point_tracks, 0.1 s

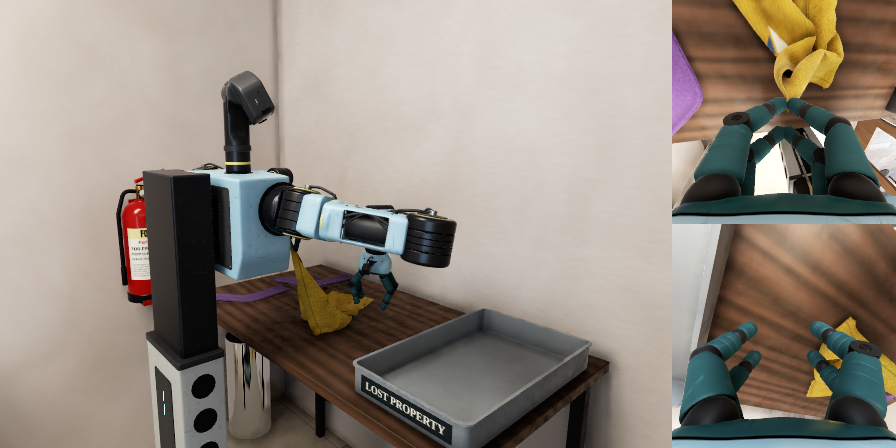R 94 197 1199, -6 96 28, -93 -15 32, 54, tips 18 -35 131, 19 35 131, -19 35 131, -19 -35 131. L -149 75 1442, 13 99 3, 63 -6 -78, 0, tips 18 11 131, 19 -5 132, -19 -5 131, -19 5 131. Base. Camera 562, 0 -98 -18
0: (374.9, 255.1, 1.165)
1: (384.7, 301.1, 1.187)
2: (357.5, 295.3, 1.210)
3: (0.018, -0.035, 0.131)
4: (0.019, 0.035, 0.131)
5: (-0.019, 0.035, 0.131)
6: (-0.019, -0.035, 0.131)
10: (282.6, 209.1, 1.439)
11: (289.4, 246.9, 1.435)
12: (285.9, 247.0, 1.450)
13: (0.018, 0.011, 0.131)
14: (0.019, -0.005, 0.132)
15: (-0.019, -0.005, 0.131)
16: (-0.019, 0.005, 0.131)
base: (0.000, 0.000, 0.000)

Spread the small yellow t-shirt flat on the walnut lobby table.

0: (372.8, 254.8, 1.169)
1: (381.9, 300.6, 1.190)
2: (356.8, 295.2, 1.214)
3: (0.018, -0.030, 0.131)
4: (0.019, 0.030, 0.131)
5: (-0.019, 0.030, 0.131)
6: (-0.019, -0.030, 0.131)
10: (283.2, 209.5, 1.440)
11: (289.7, 247.3, 1.435)
12: (286.2, 247.4, 1.451)
13: (0.018, -0.007, 0.123)
14: (0.019, 0.022, 0.116)
15: (-0.019, 0.018, 0.117)
16: (-0.019, -0.018, 0.117)
